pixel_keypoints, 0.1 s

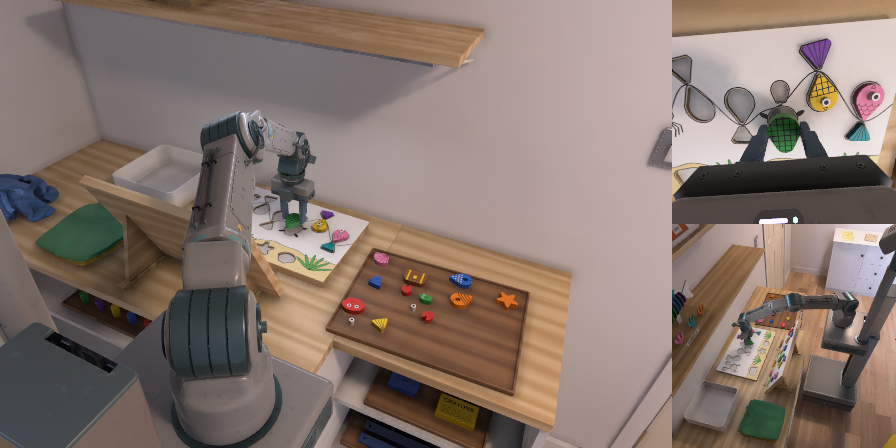R -118 -21 1363, -2 80 59, 90 28 -34, 44. Base. Camera 861, 2 -80 -59

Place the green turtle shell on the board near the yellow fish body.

R455433502449484501465491504 B500500500
